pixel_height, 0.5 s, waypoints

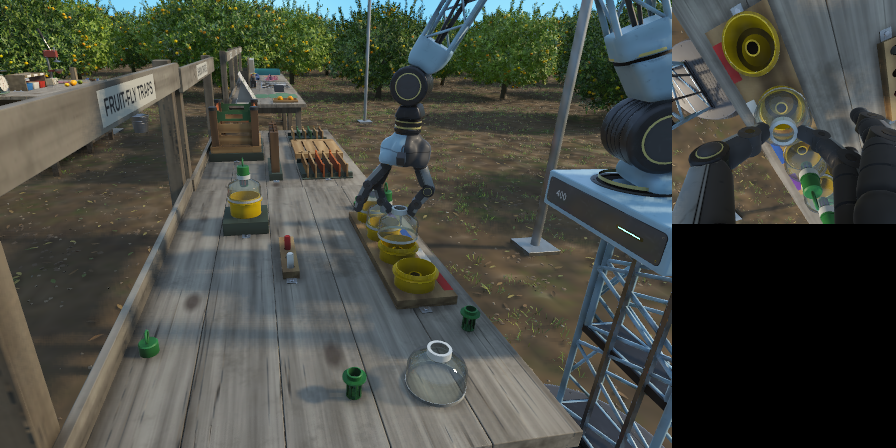R 159 358 968, -2 100 0, -95 -2 30, 32, tips 0 -30 175, 30 95 176, 0 26 178, -30 98 175. Base. Camera 518, 1 39 92, 100 -1 0

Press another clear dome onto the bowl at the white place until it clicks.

R400207153501500498485t500511496i500500500m500482494r500500500 B500500500
